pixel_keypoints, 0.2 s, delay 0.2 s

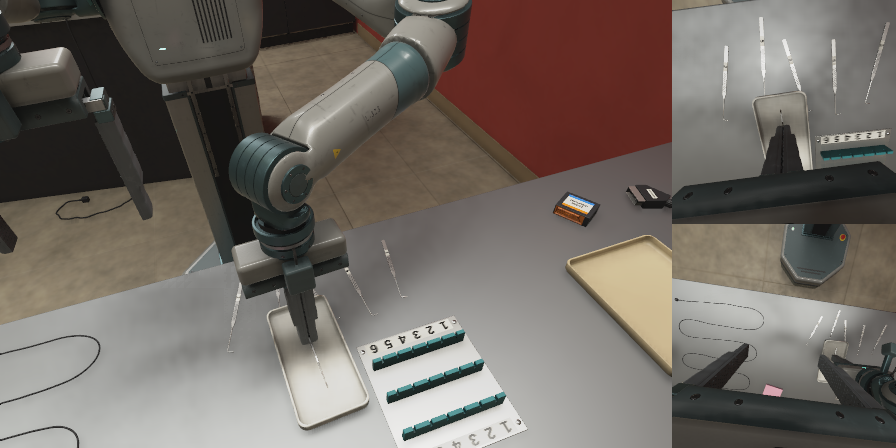R -276 -3 456, 6 73 68, 95 -25 19, 128. L -41 151 601, 9 79 61, 94 -28 22, 1. Camera 548, -6 -73 -68

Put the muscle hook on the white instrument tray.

R177343500165521500312469500 L460584501476664512465669513
